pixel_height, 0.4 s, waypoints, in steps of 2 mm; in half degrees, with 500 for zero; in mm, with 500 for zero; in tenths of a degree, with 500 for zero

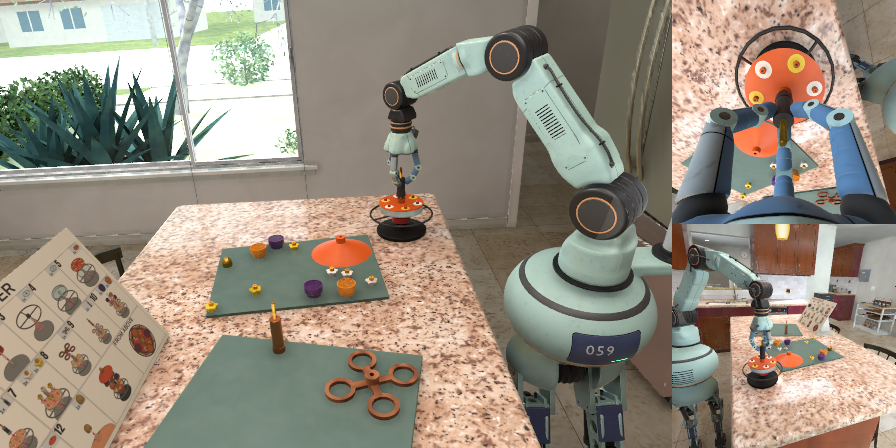R 160 507 1371, 0 100 4, 46 3 -89, 18, tips 0 -18 145, 15 8 145, -14 8 144. Base. Camera 1590, -3 42 91, 100 6 0

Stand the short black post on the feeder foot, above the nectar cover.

R400181539499500499485t500512494i484491491m514490492 B500500500
